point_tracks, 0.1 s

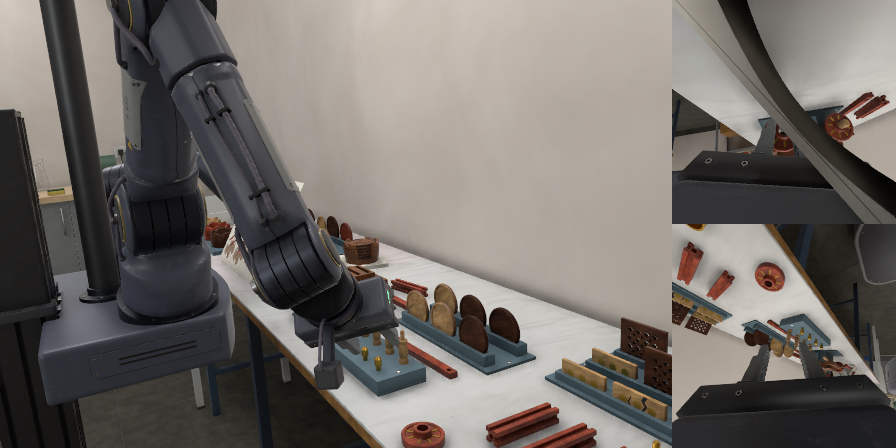R 47 150 713, 38 49 78, -92 29 27, 42. L -99 136 1318, 52 74 -43, 85 -40 33, 22. Base. Camera 440, -8 -98 -20
0: (336.1, 304.0, 0.619)
1: (394.7, 333.3, 0.704)
2: (349.4, 344.4, 0.721)
10: (270.1, 241.9, 1.369)
11: (301.2, 276.2, 1.325)
12: (285.6, 283.9, 1.311)
base: (0.000, 0.000, 0.000)

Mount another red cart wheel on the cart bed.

0: (333.3, 321.9, 0.610)
1: (399.6, 350.1, 0.689)
2: (354.4, 354.8, 0.715)
10: (270.2, 241.9, 1.368)
11: (297.3, 278.2, 1.321)
12: (289.8, 281.9, 1.314)
